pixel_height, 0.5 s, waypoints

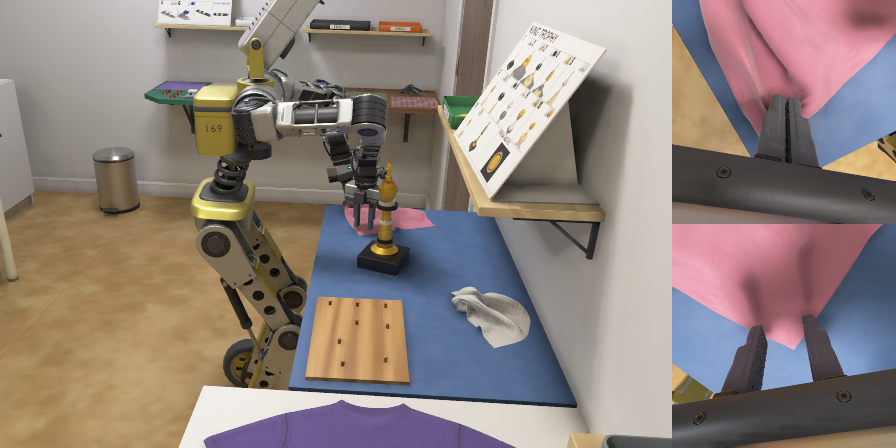R 99 725 1639, -1 100 0, 89 0 -46, 33. L 66 712 1787, 25 94 -23, -67 -1 -74, 1. Base. Camera 751, 1 41 91, 100 -2 0

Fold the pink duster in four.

R363226015500499500500 L351200040500500500499 B500500500
